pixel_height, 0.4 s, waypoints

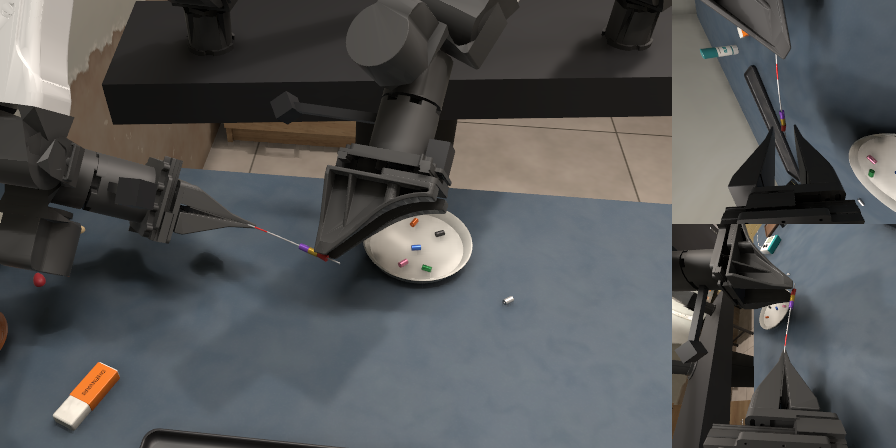R -90 454 467, 85 49 18, -27 71 -65, 0. L -4 441 427, -25 62 -74, 33 78 54, 26. Camera 525, 0 70 72, 100 -1 0

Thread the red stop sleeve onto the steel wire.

R243222072500500500500 L347229092500507494500
